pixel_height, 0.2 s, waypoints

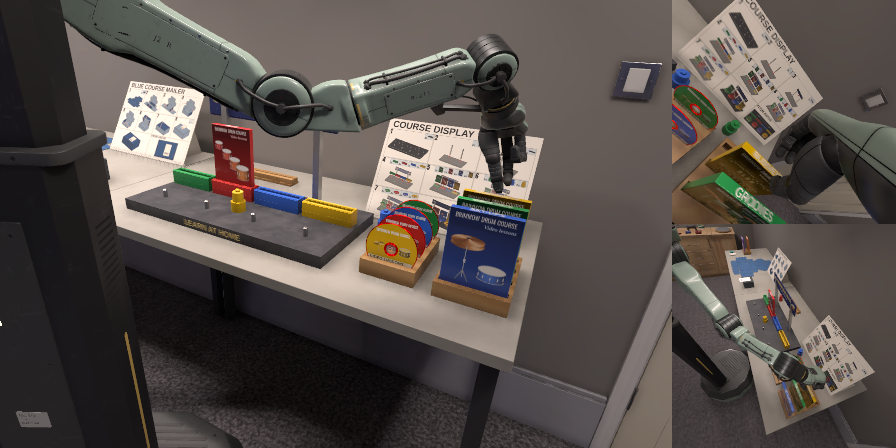R 346 263 824, 23 97 -12, 47 0 89, 30, tips 19 32 149, 31 80 150, 8 81 150, -14 49 80. Base. Camera 485, 2 41 91, 100 -4 0

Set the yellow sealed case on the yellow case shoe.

R499180222500500500501t500499500r500500499 B500500500
